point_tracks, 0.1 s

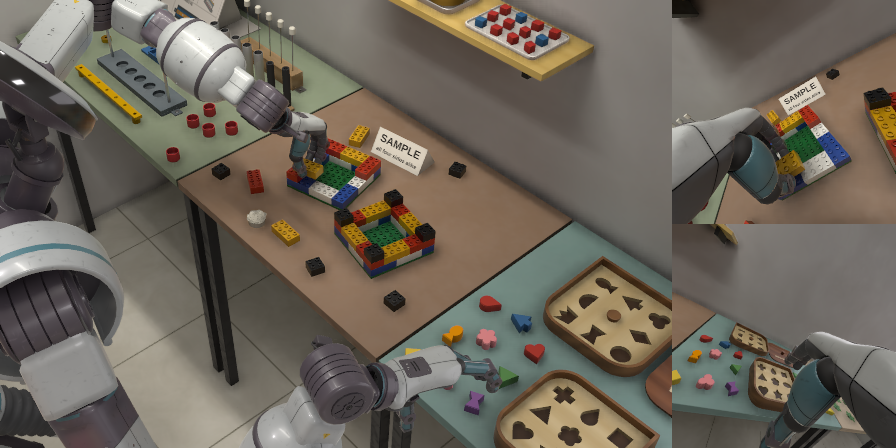R 172 274 1310, 36 59 73, 86 -50 -2, 119, tips 21 -14 152, 30 130 154, 6 130 155. L -63 -135 1915, 1 73 69, -57 57 -59, 26, tips 22 -35 152, 30 -81 154, 5 -81 154. Base. Camera 1281, -1 -73 -68
0: (423.5, 362.9, 1.223)
1: (406.4, 421.0, 1.311)
2: (483.6, 376.5, 1.309)
3: (0.021, -0.014, 0.152)
4: (0.030, 0.130, 0.154)
5: (0.006, 0.130, 0.155)
10: (305.7, 121.1, 1.833)
11: (301.6, 169.1, 1.902)
12: (313.4, 158.6, 1.929)
13: (0.022, -0.035, 0.152)
14: (0.030, -0.081, 0.154)
15: (0.005, -0.081, 0.154)
base: (0.000, 0.000, 0.000)

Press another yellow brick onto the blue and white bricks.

0: (423.2, 362.8, 1.223)
1: (406.2, 420.7, 1.312)
2: (483.3, 376.2, 1.309)
10: (312.1, 130.1, 1.836)
11: (309.9, 175.8, 1.909)
12: (317.9, 168.7, 1.927)
13: (0.023, -0.059, 0.144)
14: (0.030, -0.065, 0.149)
15: (0.006, -0.070, 0.150)
